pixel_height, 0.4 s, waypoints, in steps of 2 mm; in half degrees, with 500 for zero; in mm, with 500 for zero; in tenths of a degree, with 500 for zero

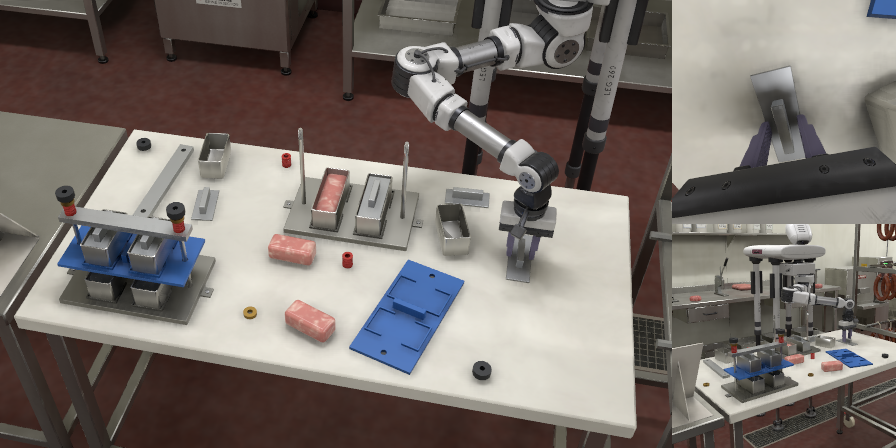R 387 1318 1285, 0 100 0, -98 0 21, 36. Base. Camera 2140, -1 69 72, 100 1 0

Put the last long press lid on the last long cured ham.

R520250411500500500464 B500500500
